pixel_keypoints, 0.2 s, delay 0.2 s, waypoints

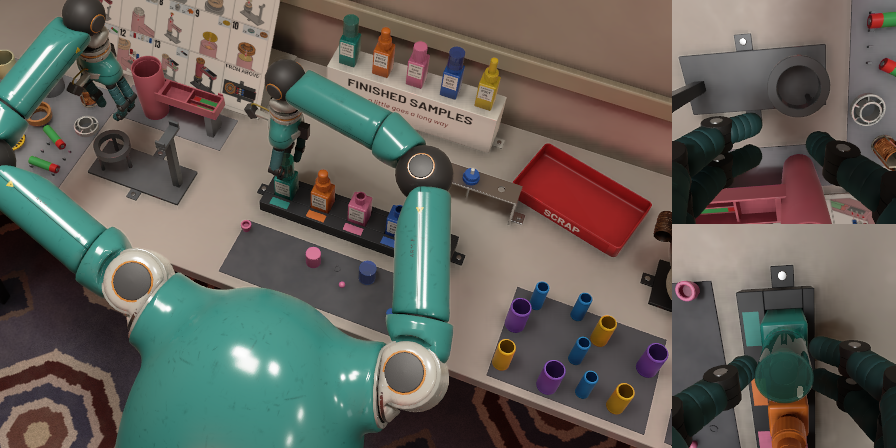R -96 -118 1754, -4 55 83, 39 -76 52, 33, tips 0 -26 146, 12 24 147, -12 24 147. L -434 -228 1741, -1 55 84, -86 -43 27, 28, tips 0 23 146, 12 -22 147, -12 -22 146. Base. Camera 1520, 2 -55 -84

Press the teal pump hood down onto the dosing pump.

R450364516441446510458400519t500482500i500519500m500519500 L263257499264314500286330499t500500500i500500500m500500500 B500500500
